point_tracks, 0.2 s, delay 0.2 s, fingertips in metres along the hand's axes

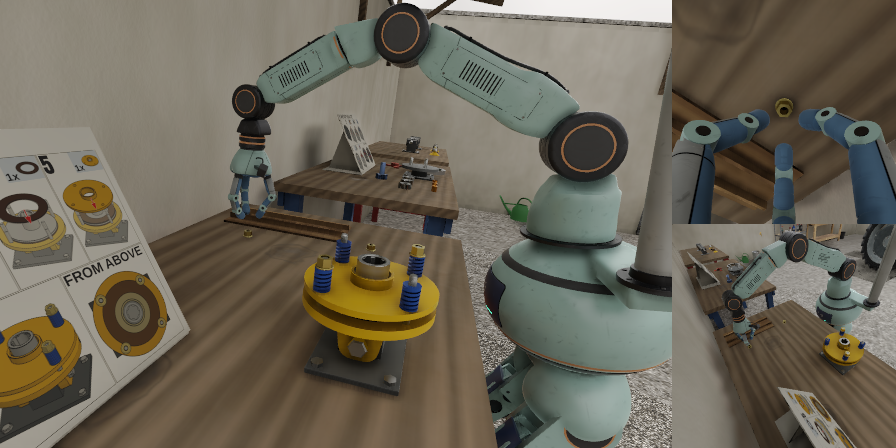R -208 -30 961, -10 96 28, -99 -11 3, 32, tips 0 -24 147, 21 12 147, -21 12 147. Base. Camera 1145, 11 -95 -28
0: (250.4, 160.3, 0.927)
1: (258.9, 211.5, 0.960)
2: (237.5, 209.1, 0.961)
3 thumb: (0.000, -0.024, 0.147)
4 index: (0.021, 0.012, 0.147)
5 middle: (-0.021, 0.012, 0.147)
base: (0.000, 0.000, 0.000)

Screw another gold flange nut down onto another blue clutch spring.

0: (249.1, 176.6, 0.938)
1: (257.4, 226.8, 0.970)
2: (236.6, 224.1, 0.973)
3 thumb: (0.000, -0.023, 0.147)
5 middle: (-0.020, 0.012, 0.147)
